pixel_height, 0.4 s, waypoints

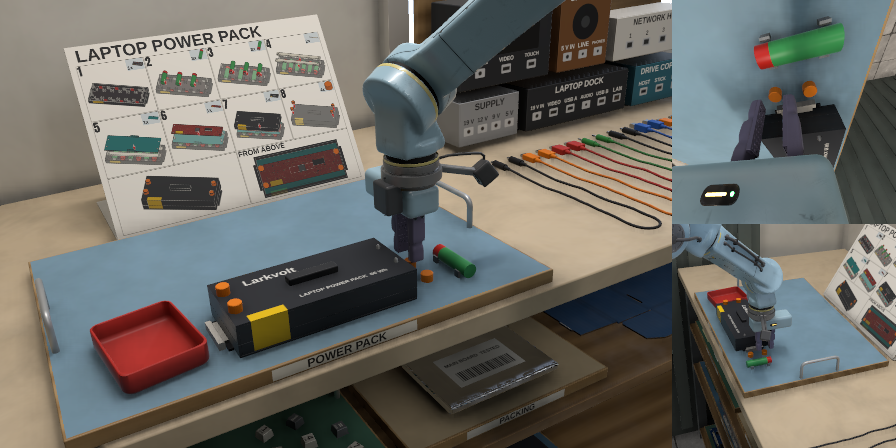R 70 369 720, 1 100 -1, 45 -1 -89, 22. Base. Camera 416, -3 42 91, 100 6 0

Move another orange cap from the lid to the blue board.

R371221097500500500500 B500500500
